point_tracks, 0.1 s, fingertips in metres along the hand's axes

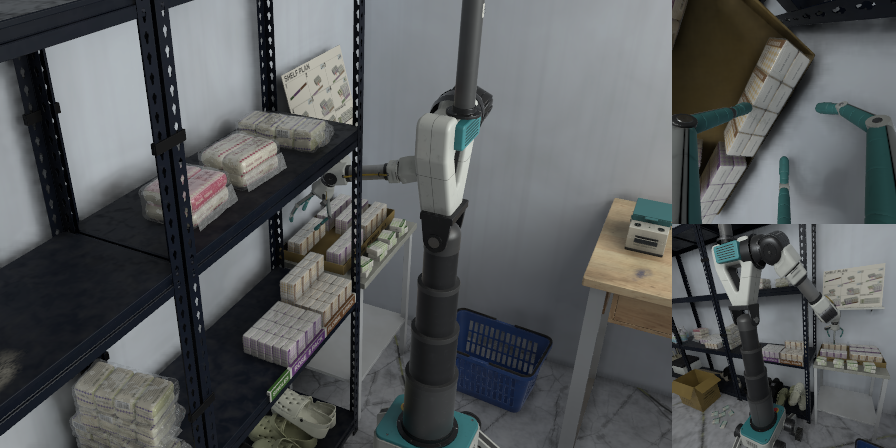R -121 -20 2752, -45 65 61, -78 -62 9, 101, tips 0 -57 199, 49 29 199, -49 29 200. Base. Camera 2117, 0 -87 -49
0: (316.9, 196.3, 2.679)
1: (315.5, 227.5, 2.747)
2: (290.8, 207.8, 2.757)
3 thumb: (0.000, -0.057, 0.199)
4 index: (0.049, 0.029, 0.199)
5 middle: (-0.049, 0.029, 0.200)
base: (0.000, 0.000, 0.000)

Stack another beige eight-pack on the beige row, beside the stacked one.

0: (317.6, 203.0, 2.692)
1: (316.2, 233.9, 2.760)
2: (291.5, 214.3, 2.770)
5 middle: (-0.049, 0.029, 0.199)
